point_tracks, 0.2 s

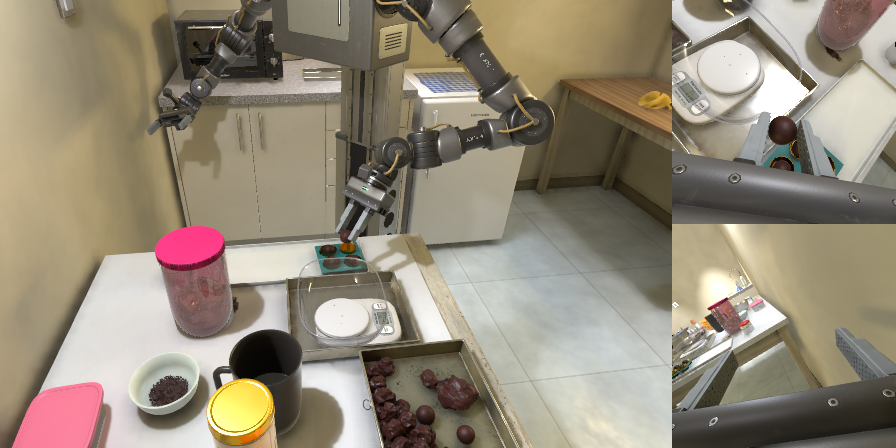R -582 -328 1525, -12 60 -79, -97 11 23, 110. L 26 20 1020, -50 87 1, -69 -40 61, 31. Base. Camera 711, 1 -84 -54
0: (179.2, 113.2, 1.620)
1: (182.0, 124.2, 1.510)
2: (148.7, 130.2, 1.540)
10: (372.4, 186.2, 1.019)
11: (338.6, 227.1, 1.036)
12: (354.2, 236.3, 1.005)
base: (0.000, 0.000, 0.000)

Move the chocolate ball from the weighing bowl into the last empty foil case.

10: (375.6, 188.6, 1.071)
11: (341.8, 225.2, 1.098)
12: (354.1, 234.7, 1.063)
